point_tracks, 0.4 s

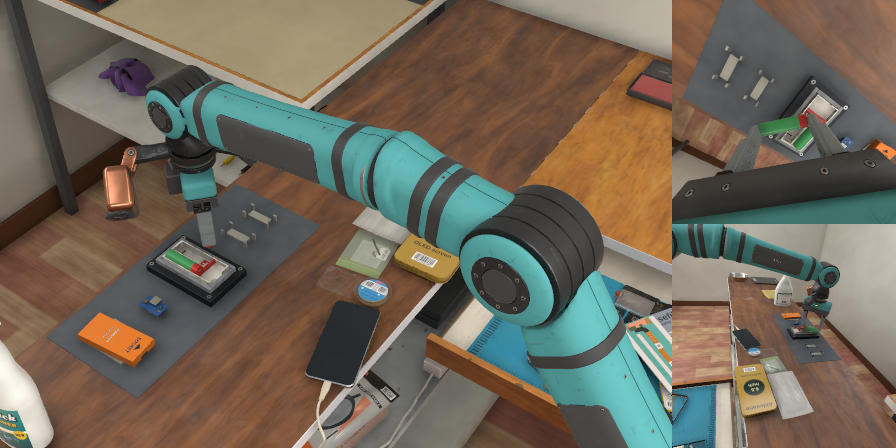R -202 -2 1382, 3 74 67, 22 65 -73, 64. Camera 1772, -1 -73 -68
0: (193.6, 160.6, 1.301)
1: (201.4, 204.5, 1.412)
2: (207.6, 239.6, 1.351)

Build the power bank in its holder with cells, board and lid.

0: (177.2, 174.4, 1.291)
1: (174.8, 226.9, 1.388)
2: (206.1, 244.9, 1.353)
